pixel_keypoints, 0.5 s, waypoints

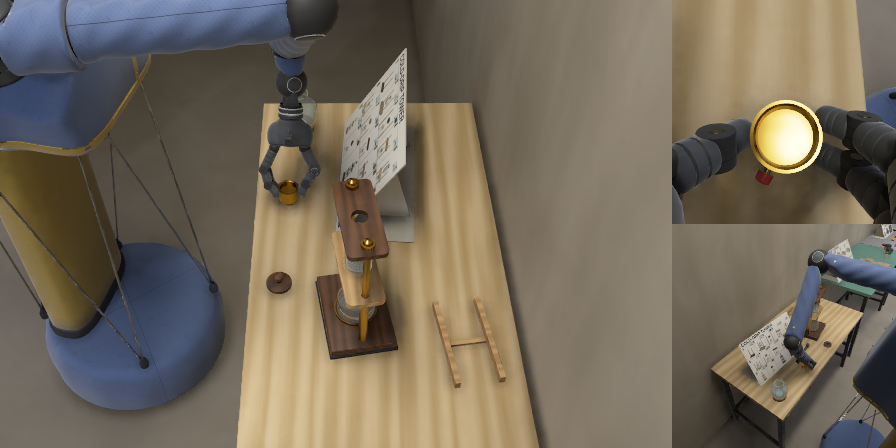R -118 -91 1897, -5 93 36, -100 -6 4, 43, tips 0 -34 177, 15 32 178, -15 32 178. Base. Camera 1421, 1 -66 -75

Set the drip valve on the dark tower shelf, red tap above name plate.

R453368489462438490444438489t500521494i500484496m500484496 B500500500
